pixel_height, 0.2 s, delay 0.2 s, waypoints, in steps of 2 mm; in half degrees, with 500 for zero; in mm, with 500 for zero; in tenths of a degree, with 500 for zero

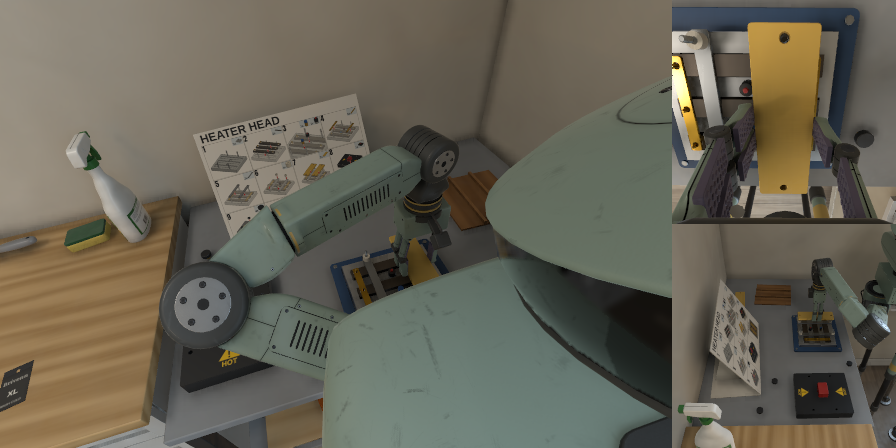R 105 520 418, 0 100 0, 97 0 25, 53. Base. Camera 1459, -8 69 72, 99 11 0

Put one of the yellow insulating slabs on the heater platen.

R415260466500500500493 B500500500
